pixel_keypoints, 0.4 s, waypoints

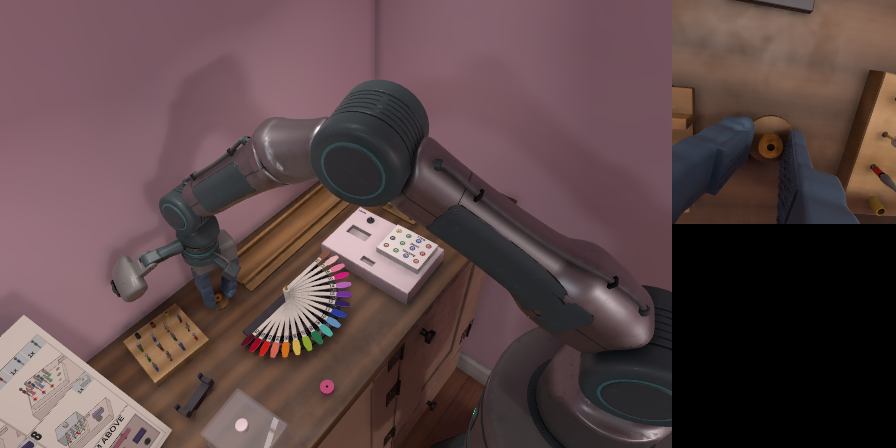R -249 151 904, -4 74 67, -77 41 -50, 24. Camera 768, -6 -68 -73

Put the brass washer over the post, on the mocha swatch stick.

R368553507385607504371620509
